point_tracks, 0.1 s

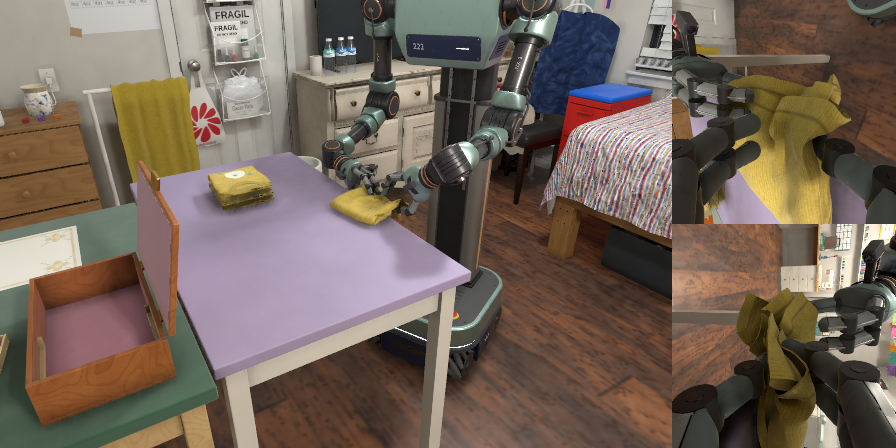R 103 -85 1340, 48 57 -67, 10 -79 -60, 2, tips 0 -13 147, 12 6 148, -12 7 148. L 151 -66 1266, -47 30 83, 38 92 -11, 35, tips 0 26 146, 12 -25 147, -12 -25 147. Base. Camera 563, -3 -89 -46
0: (350.2, 171.5, 1.420)
1: (371.0, 195.9, 1.346)
2: (372.1, 189.5, 1.333)
3: (0.000, -0.013, 0.147)
4: (0.012, 0.006, 0.148)
5: (-0.012, 0.007, 0.148)
10: (419.5, 181.4, 1.166)
11: (395.9, 207.6, 1.263)
12: (387.7, 188.8, 1.269)
13: (0.000, 0.026, 0.146)
14: (0.012, -0.025, 0.147)
15: (-0.012, -0.025, 0.147)
base: (0.000, 0.000, 0.000)

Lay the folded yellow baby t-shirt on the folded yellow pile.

0: (350.2, 171.4, 1.420)
1: (371.0, 195.6, 1.346)
2: (372.0, 189.7, 1.334)
3: (0.000, 0.019, 0.129)
4: (0.012, -0.019, 0.134)
5: (-0.012, -0.017, 0.134)
10: (423.6, 183.0, 1.160)
11: (398.2, 208.6, 1.257)
12: (389.5, 187.0, 1.262)
13: (0.000, 0.030, 0.146)
14: (0.012, -0.029, 0.147)
15: (-0.012, -0.029, 0.147)
